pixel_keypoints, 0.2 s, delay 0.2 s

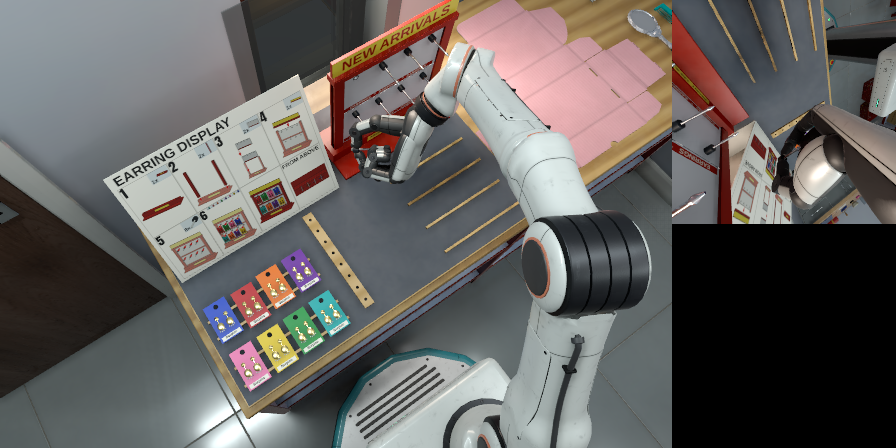R 33 -146 1017, -87 -1 49, 25 84 47, 0, tips 24 49 154, 26 78 156, 10 64 89, -15 61 79, -31 60 72. Base. Camera 1096, 0 -36 -93

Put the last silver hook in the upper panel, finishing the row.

R578378494523351483521366481t503521490i504482490m500500500r500501500l501500500 B500500500
